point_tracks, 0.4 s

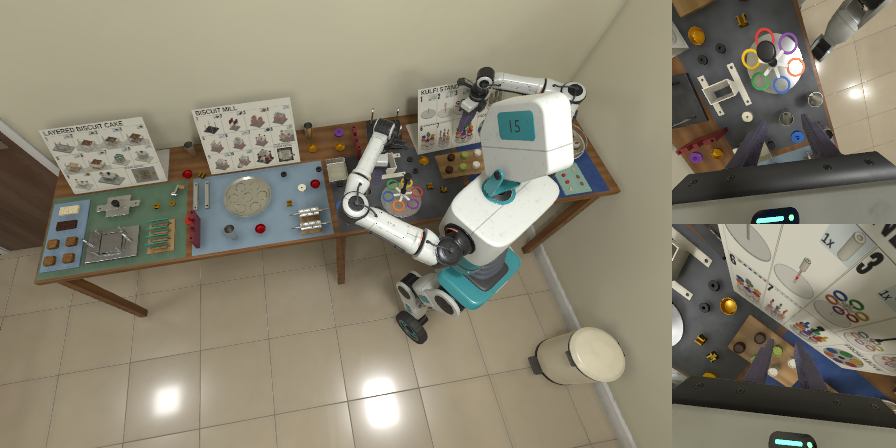R 567 -435 1567, 2 45 89, 76 -59 28, 38. L 164 -197 1400, 2 45 89, -5 89 -45, 64. Base. Camera 2175, -2 -45 -89
0: (472.0, 104.4, 1.459)
1: (458.8, 128.1, 1.558)
2: (467.4, 121.4, 1.575)
10: (379.2, 154.3, 1.293)
11: (376.4, 182.2, 1.381)
12: (376.4, 164.6, 1.419)
base: (0.000, 0.000, 0.000)

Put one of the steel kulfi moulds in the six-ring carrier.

0: (472.0, 104.4, 1.459)
1: (458.7, 128.1, 1.558)
2: (467.4, 121.4, 1.575)
10: (369.2, 165.2, 1.349)
11: (371.2, 190.7, 1.438)
12: (363.3, 174.7, 1.474)
base: (0.000, 0.000, -0.001)
